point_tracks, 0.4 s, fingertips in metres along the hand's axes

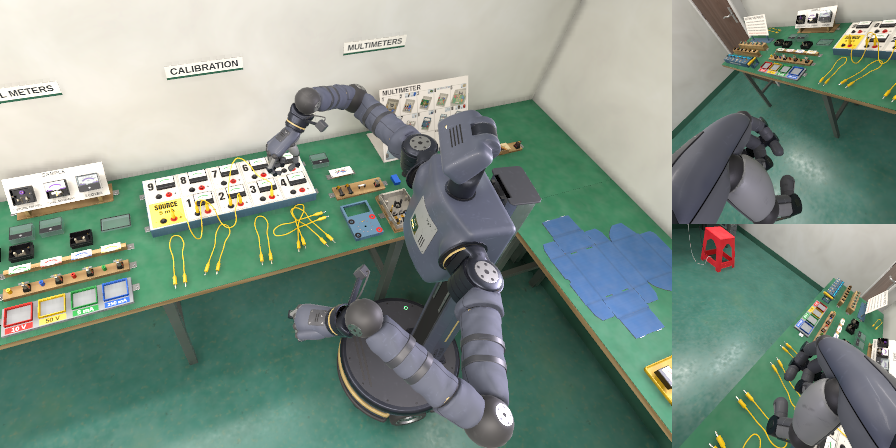R -151 -150 1346, 3 74 67, -83 39 -40, 11, tips 17 28 106, 17 66 107, 6 44 74, -10 41 66, -21 39 59. L -55 233 1054, -4 45 89, 98 20 -5, 14, tips 17 -26 106, 17 -67 108, 6 -43 74, -10 -40 66, -21 -39 59. Base. Camera 1343, 8 -62 -78
0: (279.5, 137.3, 1.266)
1: (288.6, 170.7, 1.352)
2: (279.4, 174.3, 1.340)
3 thumb: (0.017, 0.028, 0.106)
4 index: (0.017, 0.066, 0.107)
5 middle: (0.006, 0.044, 0.074)
6 ring: (-0.010, 0.041, 0.066)
7 little: (-0.021, 0.039, 0.059)
10: (311.4, 308.9, 0.947)
11: (318.6, 324.7, 1.053)
12: (304.4, 321.7, 1.055)
13 thumb: (0.017, -0.026, 0.106)
14 index: (0.017, -0.067, 0.108)
15 middle: (0.006, -0.043, 0.074)
16 ring: (-0.010, -0.040, 0.066)
17 little: (-0.021, -0.039, 0.059)
base: (0.000, 0.000, 0.000)

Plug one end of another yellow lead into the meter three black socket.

0: (279.8, 136.9, 1.267)
1: (288.9, 170.3, 1.353)
2: (279.7, 173.9, 1.341)
4 index: (0.017, 0.065, 0.107)
5 middle: (0.006, 0.043, 0.074)
6 ring: (-0.010, 0.040, 0.065)
10: (311.8, 308.4, 0.946)
11: (318.9, 324.3, 1.053)
12: (304.7, 321.3, 1.054)
13 thumb: (0.017, -0.026, 0.107)
15 middle: (0.007, -0.044, 0.074)
base: (0.000, 0.000, -0.233)
